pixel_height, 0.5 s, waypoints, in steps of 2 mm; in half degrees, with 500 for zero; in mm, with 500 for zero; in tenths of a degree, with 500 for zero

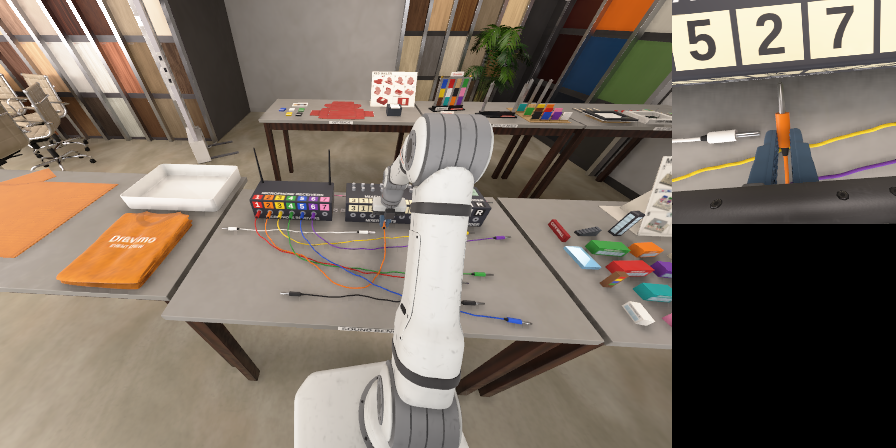R 187 584 638, 1 99 16, 100 0 -6, 11. Base. Camera 1490, 0 68 74, 100 0 0

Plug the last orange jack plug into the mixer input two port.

R383218453500500500489 B500500500
